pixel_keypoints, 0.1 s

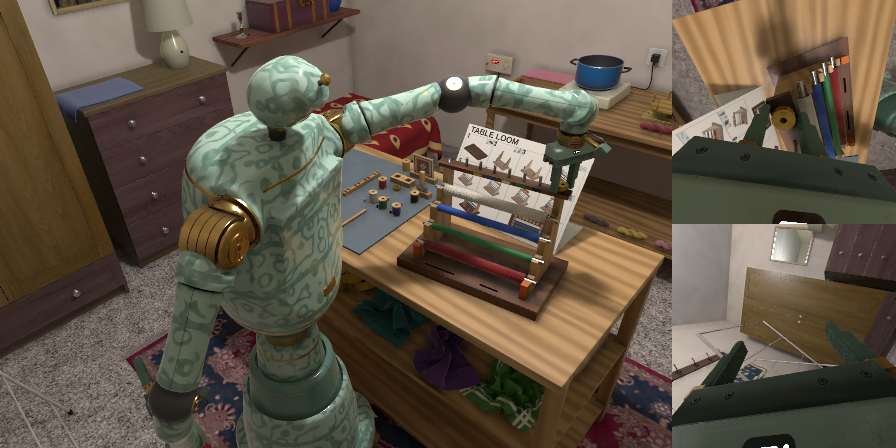R -463 357 1281, -54 -73 42, 16 40 90, 110. L 583 -100 1321, 7 82 56, -94 25 -24, 38. Base. Camera 1767, -7 -83 -56

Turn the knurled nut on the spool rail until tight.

R335774500 L732378500720443503727440496
